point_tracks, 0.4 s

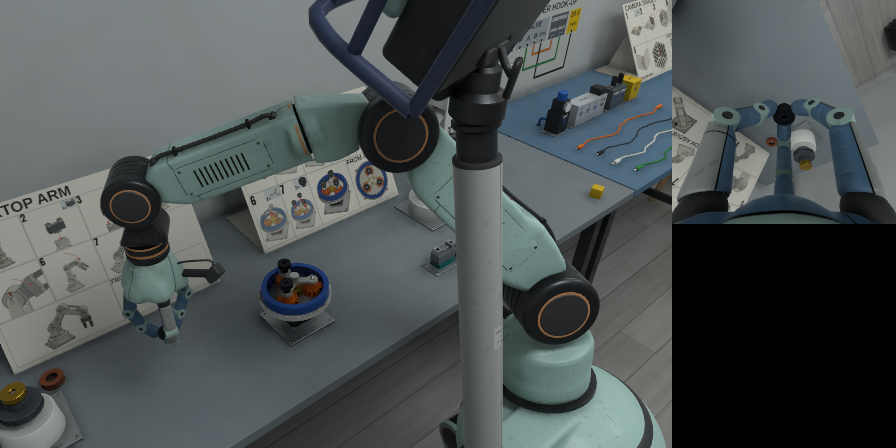R -264 165 863, -1 82 57, -50 49 -71, 20, tips 0 -18 146, 16 9 146, -16 9 146. Base. Camera 1586, -1 -82 -58
0: (151.4, 268.9, 0.795)
1: (174.6, 320.7, 0.877)
2: (155.9, 336.8, 0.848)
3: (0.000, -0.018, 0.146)
4: (0.016, 0.009, 0.146)
5: (-0.016, 0.009, 0.146)
base: (0.000, 0.000, 0.000)

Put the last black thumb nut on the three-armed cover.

0: (216.6, 234.4, 0.854)
1: (226.5, 287.4, 0.933)
2: (225.0, 297.8, 0.912)
3: (0.000, -0.009, 0.143)
4: (0.006, 0.003, 0.141)
5: (-0.006, 0.003, 0.141)
